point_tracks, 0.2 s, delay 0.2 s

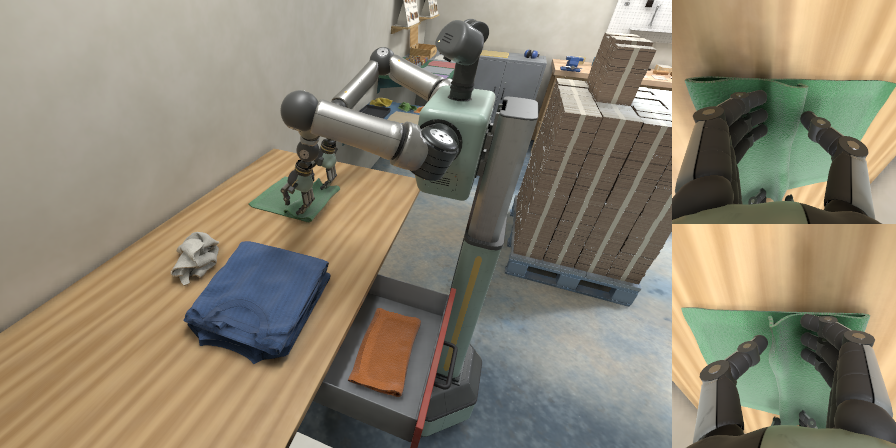R -71 -177 1592, -25 75 61, 89 43 -15, 38, tips 0 -29 145, 23 27 146, 0 27 146, -23 27 146. L -153 -71 1431, -25 75 61, -89 -43 16, 38, tips 0 29 145, 23 -28 146, 0 -27 146, -23 -27 147. Base. Camera 1635, 3 -83 -55
0: (324.6, 155.2, 1.519)
1: (311.5, 177.2, 1.597)
2: (324.1, 183.0, 1.588)
3: (0.000, -0.029, 0.145)
4: (0.023, 0.027, 0.146)
5: (0.000, 0.027, 0.146)
6: (-0.023, 0.027, 0.146)
10: (300.2, 177.2, 1.358)
11: (286.9, 200.6, 1.436)
12: (300.6, 207.2, 1.427)
13: (0.000, 0.029, 0.145)
14: (0.023, -0.028, 0.146)
15: (0.000, -0.027, 0.146)
16: (-0.023, -0.027, 0.147)
base: (0.000, 0.000, 0.000)

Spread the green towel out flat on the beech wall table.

0: (321.4, 150.0, 1.513)
1: (308.6, 172.5, 1.591)
2: (321.2, 178.1, 1.582)
4: (0.023, 0.028, 0.146)
5: (0.000, 0.028, 0.146)
6: (-0.023, 0.028, 0.146)
10: (295.6, 171.8, 1.348)
11: (282.8, 195.9, 1.426)
12: (296.7, 202.4, 1.416)
13: (0.000, 0.028, 0.145)
14: (0.023, -0.027, 0.146)
16: (-0.023, -0.026, 0.146)
